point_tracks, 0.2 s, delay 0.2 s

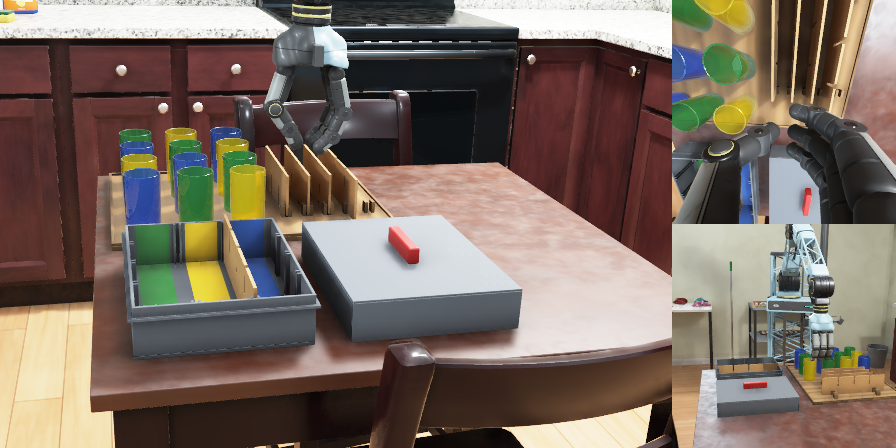R -47 -141 1398, -5 94 33, 97 -3 25, 9, tips 0 -18 176, 30 15 178, 0 15 178, -30 15 178. Camera 1247, 3 -94 -33
0: (308.7, 59.0, 1.358)
1: (296.4, 134.7, 1.395)
2: (314.3, 134.6, 1.402)
3: (0.000, -0.018, 0.176)
4: (0.030, 0.015, 0.178)
5: (0.000, 0.015, 0.178)
6: (-0.030, 0.015, 0.178)

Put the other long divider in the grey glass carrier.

0: (331.1, 50.9, 1.456)
1: (317.2, 121.6, 1.490)
2: (333.7, 122.1, 1.498)
3: (0.000, -0.017, 0.176)
